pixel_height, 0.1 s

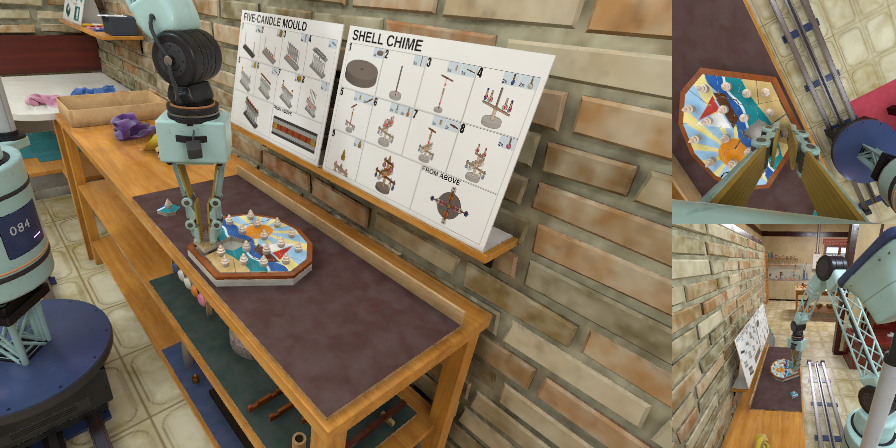R -240 446 754, 0 100 1, -100 0 -10, 15. Base. Camera 522, 3 48 88, 100 -7 0

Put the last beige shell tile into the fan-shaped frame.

R205232070500500500485 B500500500
